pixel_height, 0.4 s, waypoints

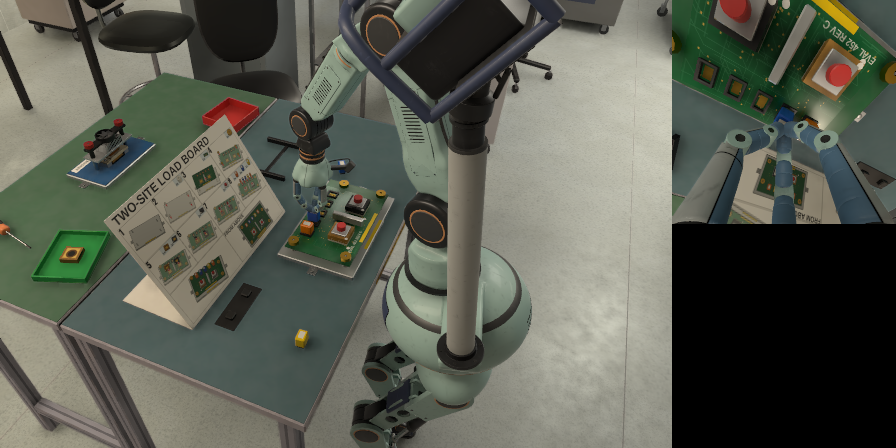R -50 898 1024, 0 100 0, -38 0 -92, 0, tips 0 -7 147, 6 4 147, -7 4 147. Base. Camera 987, 0 68 73, 100 -1 0

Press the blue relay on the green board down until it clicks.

R312207083500500500501t500504497i494496497m506497497 B500500500
